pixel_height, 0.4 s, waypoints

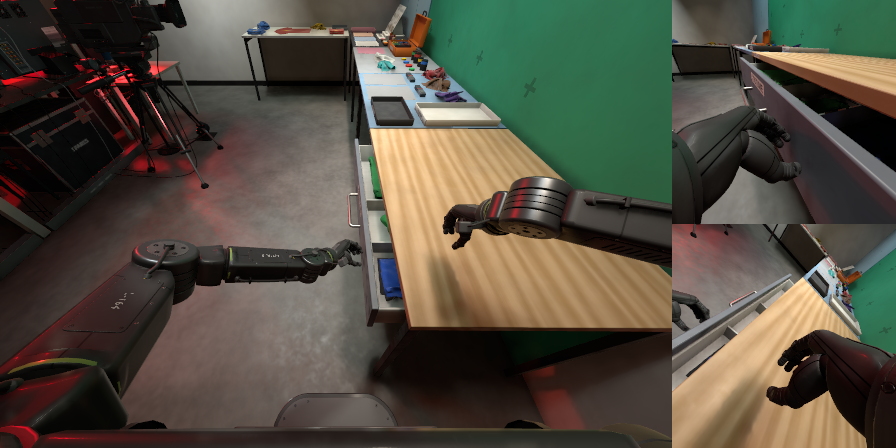R 261 395 314, 0 100 -3, 0 3 100, 31, tips 13 18 104, 18 61 105, 4 61 105, -11 61 102, -23 63 92. L 73 604 399, 70 71 0, -10 10 -99, 31, tips 13 -18 105, 18 -61 106, 3 -61 105, -11 -61 102, -23 -63 91. Base. Head 0 48. Camera 672, 0 74 67, 100 0 0

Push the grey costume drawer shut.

R451237277500500500501t500499500i500500500m500501500r500500500l500499500 L371256068500501500503t500500500i502494501m500499500l500500500
